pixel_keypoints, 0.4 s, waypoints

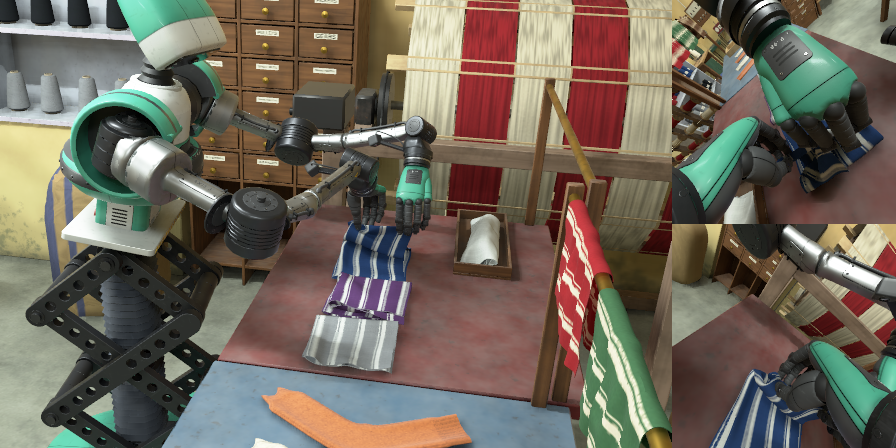R 52 0 1642, 0 87 49, 19 -48 86, 1, tips 16 42 122, 21 57 124, 4 58 124, -12 54 122, -28 56 110. L 151 8 1628, -3 90 44, 18 -43 89, 0, tips 16 -42 122, 21 -56 125, 4 -58 124, -12 -54 122, -28 -55 109. Base. Camera 1513, 3 -92 -39

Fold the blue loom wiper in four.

R519452477517525481517520478t501506498i500495498m500498499r500500500l500500500 L566456472563523480562533476t500493498i499505499m500501500r500500500l500500500 B500500500
